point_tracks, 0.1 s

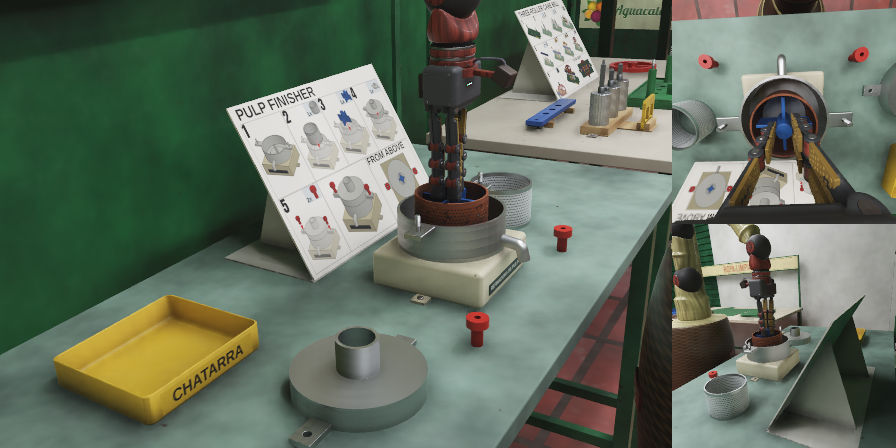R 173 -62 1098, 5 93 37, -56 34 -76, 24. Base. Camera 510, -5 -93 -37
0: (451.1, 102.6, 1.053)
1: (457.0, 177.4, 1.114)
2: (444.1, 186.1, 1.081)
base: (0.000, 0.000, 0.000)

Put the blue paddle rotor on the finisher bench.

0: (450.0, 72.4, 1.035)
1: (455.0, 150.8, 1.094)
2: (444.3, 157.3, 1.066)
